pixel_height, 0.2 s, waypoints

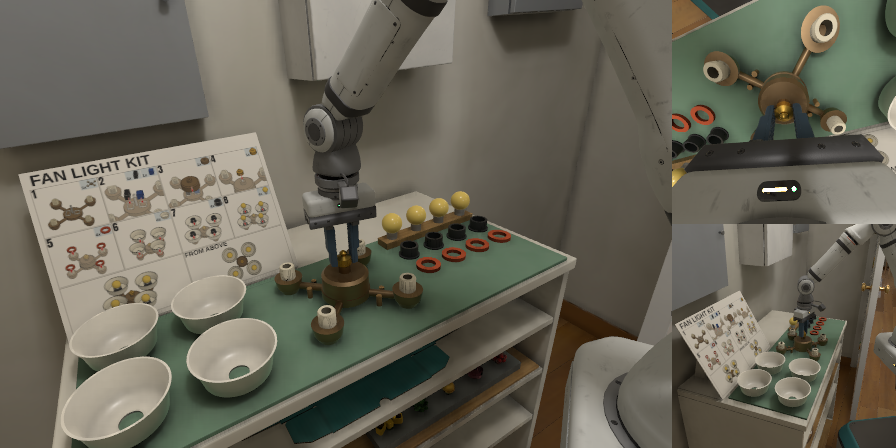R -12 337 575, 0 100 1, -96 1 -27, 25. Base. Camera 429, -3 43 90, 100 7 0

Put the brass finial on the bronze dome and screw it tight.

R342256092500559500475 B500500500
